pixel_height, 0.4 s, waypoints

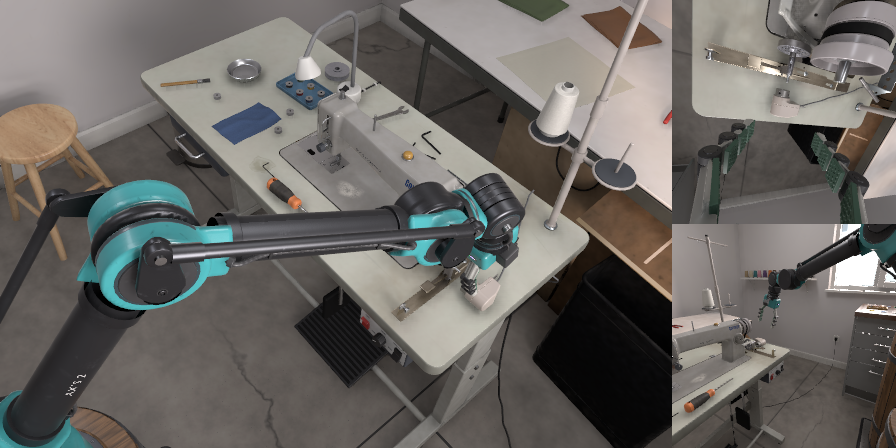R 314 860 607, 25 95 21, 72 -33 61, 84. Camera 1017, 3 77 64, 100 -3 0

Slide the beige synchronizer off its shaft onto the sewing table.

done
